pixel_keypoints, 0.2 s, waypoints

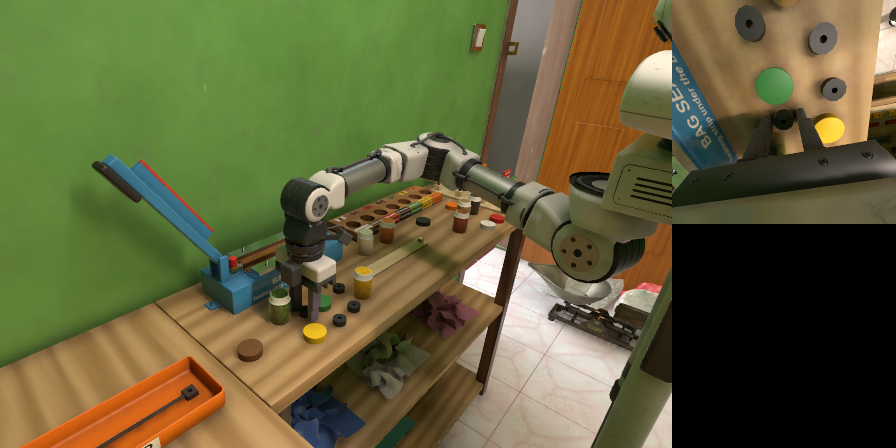R -59 161 785, -4 90 43, 74 32 -59, 34. Base. Camera 495, 4 -91 -42

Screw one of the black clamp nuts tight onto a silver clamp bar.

R468543501462619493474631508 B500500500
